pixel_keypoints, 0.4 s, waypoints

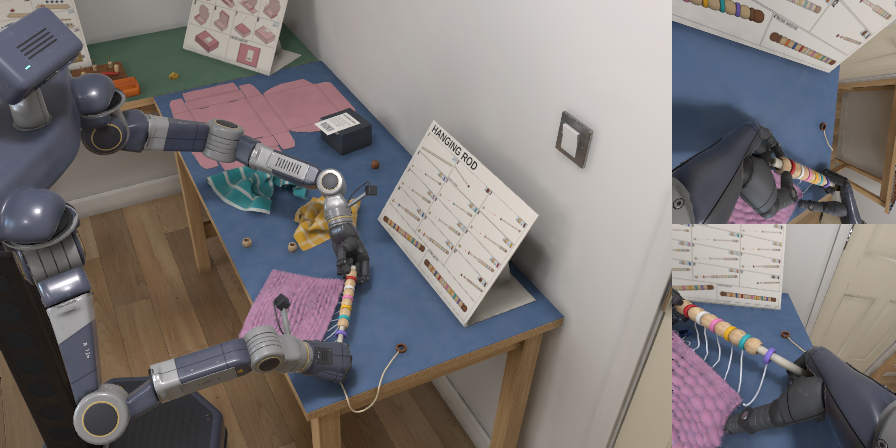R -1 292 1498, 9 40 91, 100 -7 -7, 36, tips 60 -13 115, 21 42 62, 5 33 87, -10 37 59, -15 24 69. L 33 124 1600, -16 73 -67, -57 -62 -54, 9, tips 17 -29 106, 18 -63 108, 6 -44 64, -10 -43 57, -22 -41 52. Base. Camera 1953, -2 -78 -63

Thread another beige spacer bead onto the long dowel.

R493684501487706500510704501t500500501i500500500m500500501r499503498l502500499 L521521500509574499518588501t500505501i499495500m500500501r500500500l501501500 B500500500
